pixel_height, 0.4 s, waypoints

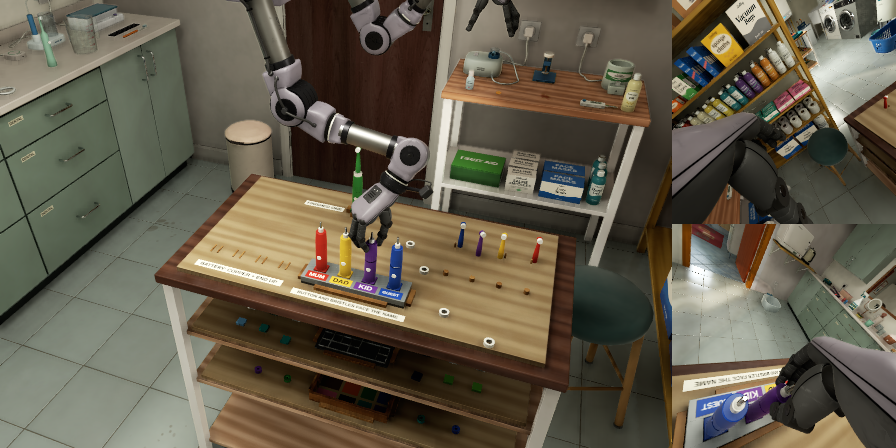R 83 806 1059, 2 100 -1, -90 1 -44, 19, tips 15 29 124, 22 64 125, 5 63 125, -12 43 55, -28 40 50. L 432 492 1632, 0 100 0, -94 0 35, 96, tips 15 12 123, 26 -105 124, 5 -106 125, -16 -106 122, -40 -102 103. Base. Camera 953, 0 58 82, 100 0 0

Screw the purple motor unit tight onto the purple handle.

R371242148501542501504t499498500i500501500m500502500r500499501l500499501 L490028461500500500500 B500500500
